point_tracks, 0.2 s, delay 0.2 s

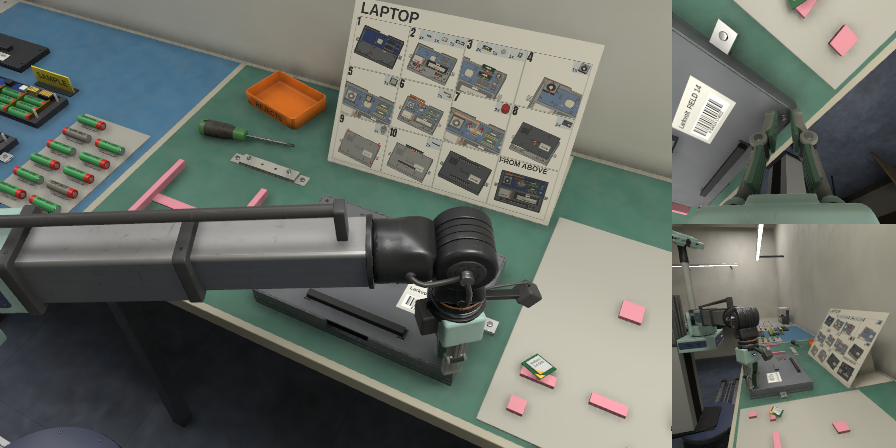R 153 180 866, 6 67 74, 20 72 -67, 16. Base. Camera 820, -6 -67 -74
0: (454.5, 304.3, 0.777)
1: (443.2, 344.2, 0.878)
2: (451.5, 366.6, 0.854)
base: (0.000, 0.000, 0.000)

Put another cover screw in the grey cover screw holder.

0: (454.5, 305.2, 0.778)
1: (445.0, 349.6, 0.874)
2: (449.7, 362.2, 0.860)
